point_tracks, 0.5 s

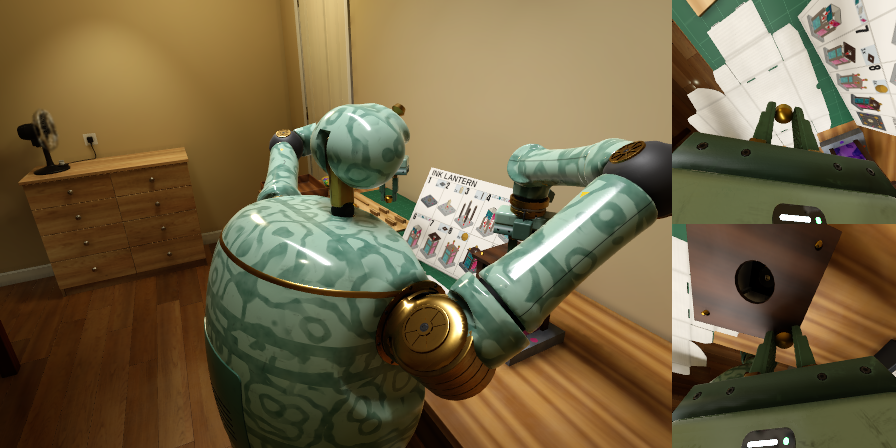R 379 87 868, 4 92 38, 84 18 -52, 24. L 157 -81 1249, 5 92 38, 95 7 -31, 24. Base. Camera 660, -6 -92 -39
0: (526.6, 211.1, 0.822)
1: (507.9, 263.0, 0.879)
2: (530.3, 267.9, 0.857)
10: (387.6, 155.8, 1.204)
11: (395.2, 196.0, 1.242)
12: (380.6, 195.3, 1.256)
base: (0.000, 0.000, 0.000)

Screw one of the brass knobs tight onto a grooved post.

0: (527.1, 211.7, 0.821)
1: (518.0, 262.0, 0.883)
2: (521.4, 270.2, 0.851)
10: (387.6, 155.8, 1.204)
11: (391.3, 195.8, 1.246)
12: (384.6, 195.5, 1.252)
